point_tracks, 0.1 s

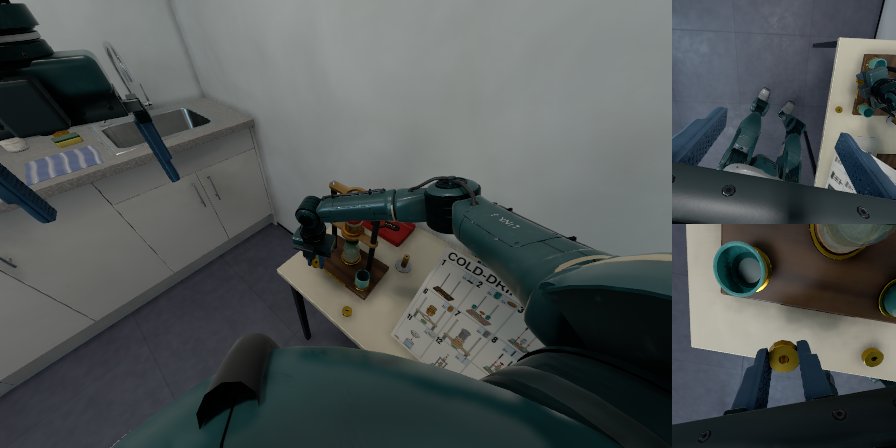R -61 119 686, 0 71 70, 96 21 -21, 27. L -258 -42 258, 0 70 71, 79 -44 43, 110. Base. Head -18 45. Camera 667, 0 -71 -71
0: (312.5, 235.4, 0.601)
1: (308.0, 259.9, 0.691)
2: (322.4, 263.6, 0.681)
10: (0.0, 59.2, 0.172)
11: (173.1, 168.2, 0.286)
12: (33.4, 210.2, 0.230)
base: (0.000, 0.000, 0.000)
head: (-0.321, 0.784)

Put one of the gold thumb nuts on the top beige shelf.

0: (312.4, 230.3, 0.593)
1: (311.9, 257.2, 0.678)
2: (318.3, 257.9, 0.677)
10: (0.5, 60.0, 0.173)
11: (173.2, 168.6, 0.286)
12: (33.7, 210.6, 0.230)
head: (-0.322, 0.783)
